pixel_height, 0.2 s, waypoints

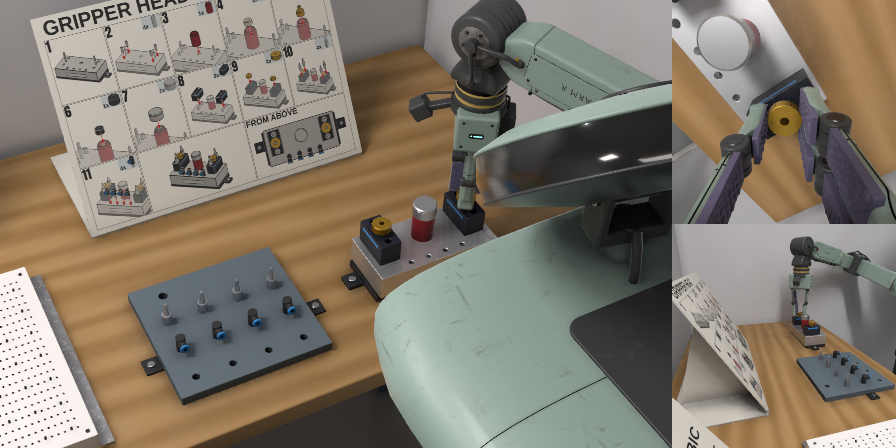R 198 967 1110, 0 100 0, 11 0 99, 23. Base. Camera 1070, 2 68 73, 100 -3 0

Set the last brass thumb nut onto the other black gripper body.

R465188102500600500477 B500500500
